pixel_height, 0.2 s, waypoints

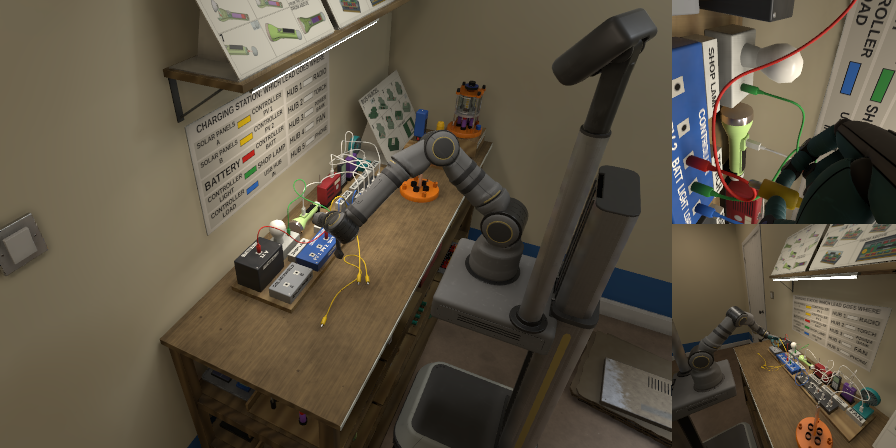R -18 837 1132, 33 59 74, -89 -7 45, 2, tips 15 28 90, 16 46 92, 5 38 52. Base. Camera 1002, 0 60 80, 100 0 0

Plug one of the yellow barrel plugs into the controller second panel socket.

R327228126509501495498t501512494i502488492m500500500 B500500500
